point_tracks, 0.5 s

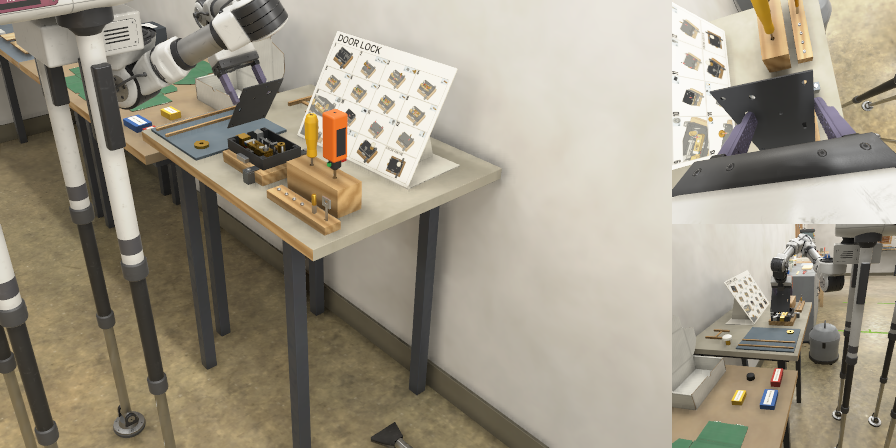R -209 -317 1755, 43 90 1, -75 36 -55, 80. Base. Camera 1691, 0 -86 -51
0: (228.2, 48.3, 1.753)
1: (265.8, 87.7, 1.782)
2: (232.3, 98.4, 1.727)
base: (0.000, 0.000, 0.000)

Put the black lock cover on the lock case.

0: (228.0, 51.3, 1.756)
1: (263.9, 91.2, 1.782)
2: (233.6, 100.9, 1.732)
